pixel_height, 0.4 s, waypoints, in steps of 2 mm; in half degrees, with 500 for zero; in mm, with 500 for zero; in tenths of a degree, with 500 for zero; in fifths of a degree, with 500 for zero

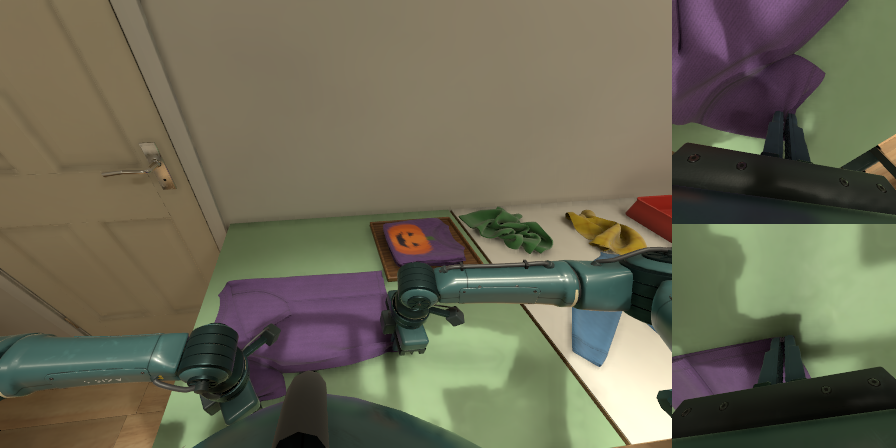R 134 549 246, 0 100 0, 9 0 -100, 5. L -165 549 138, 0 100 0, 60 0 -80, 5. Base. Head -6 40. Camera 1343, 0 64 76, 100 0 0

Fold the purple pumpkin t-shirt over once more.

R396342396500500500502 L246399398500501502502 E500500
